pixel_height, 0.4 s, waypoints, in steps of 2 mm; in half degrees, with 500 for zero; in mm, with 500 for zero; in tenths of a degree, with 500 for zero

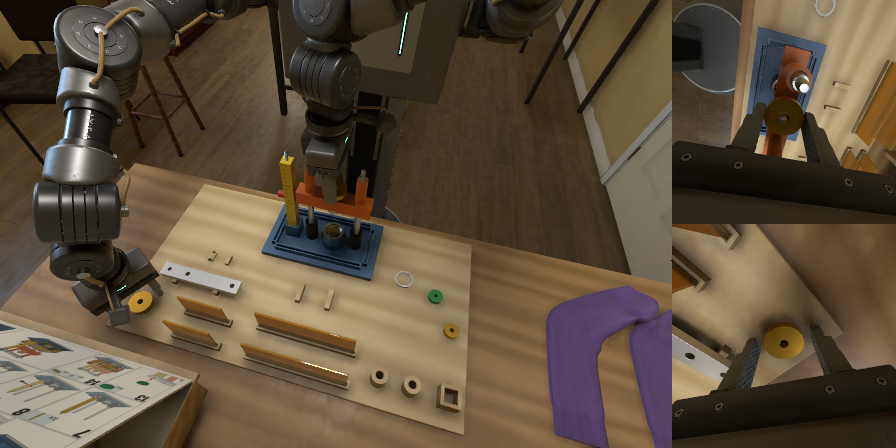R -360 620 278, -6 100 6, -71 0 -70, 60. L 9 448 425, 8 100 -2, -26 0 -96, 43. Base. Camera 1442, 2 80 61, 100 -2 0

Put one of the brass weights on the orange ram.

R139301411500500500500 L334190491500500500494 B500500500
